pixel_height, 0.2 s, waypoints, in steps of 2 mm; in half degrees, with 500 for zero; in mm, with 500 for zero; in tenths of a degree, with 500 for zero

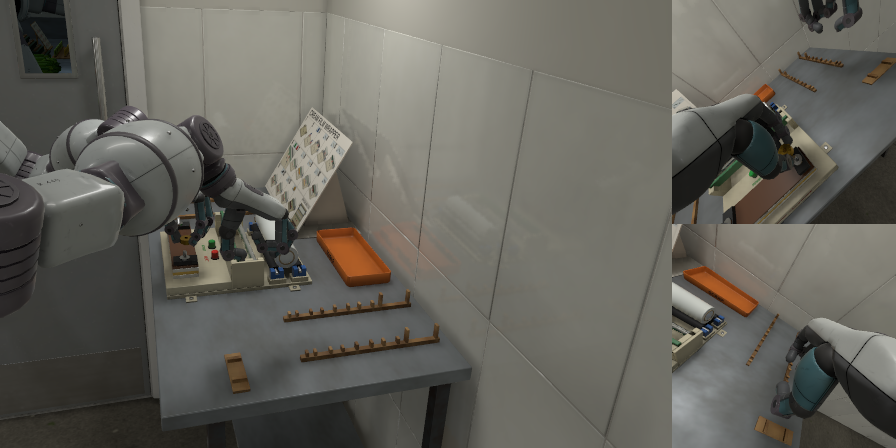R -118 498 991, 0 100 0, 95 0 30, 23, tips 24 28 133, 25 89 135, 9 54 93. L -300 551 1201, 0 100 0, -100 0 -5, 15, tips 22 -39 153, 34 -76 154, 9 -74 154. Base. Camera 1476, 2 39 92, 100 -5 0

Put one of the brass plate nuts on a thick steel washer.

R257259489500500500501t500500501i500500500m500500500 L182239457499500501485t501473490i497513495m498514494 B500500500
